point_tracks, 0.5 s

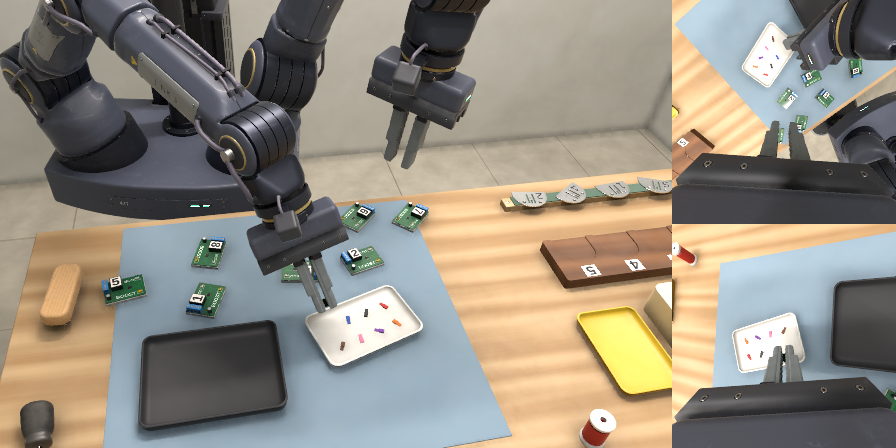R -15 96 759, 33 86 38, -92 39 -9, 4. L 81 -89 750, -17 73 67, -85 -44 27, 13. Camera 636, 4 -74 -67
0: (288.8, 216.8, 0.713)
1: (331.6, 294.6, 0.760)
2: (314.0, 302.3, 0.758)
10: (425.3, 66.8, 0.671)
11: (387.9, 147.3, 0.755)
12: (411.4, 158.2, 0.746)

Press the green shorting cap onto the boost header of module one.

0: (223.3, 213.0, 0.710)
1: (296.1, 271.8, 0.755)
2: (287.0, 272.9, 0.770)
10: (373.3, 105.1, 0.666)
11: (335.1, 176.5, 0.753)
12: (350.0, 193.7, 0.736)
